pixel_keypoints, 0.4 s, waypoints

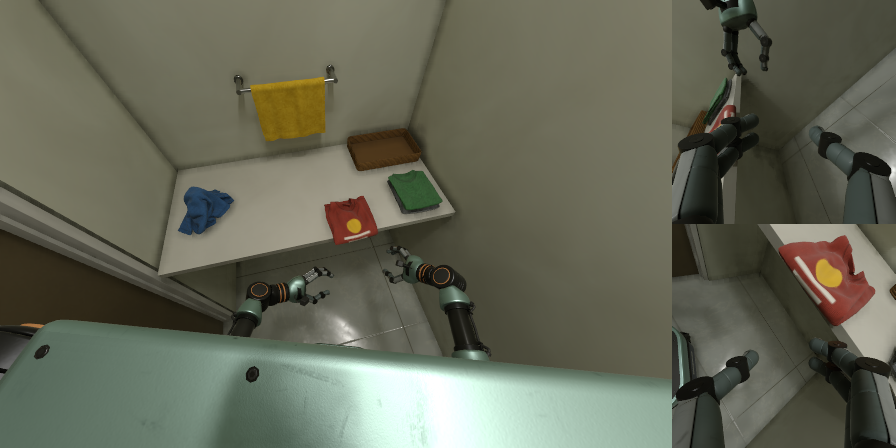R 195 138 818, -48 -7 87, 32 -94 10, 55, tips 0 -37 145, 12 35 146, -12 35 146. L -32 210 788, 85 -3 53, -12 96 26, 55, tips 0 37 146, 12 -35 146, -12 -36 147. Base. Head 5 57. Camera 790, 0 -54 -84

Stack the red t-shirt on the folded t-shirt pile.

R568556545544551555547520514t500500500i500500500m500500500 L466572538492570562496544537t500500500i500499500m500500500
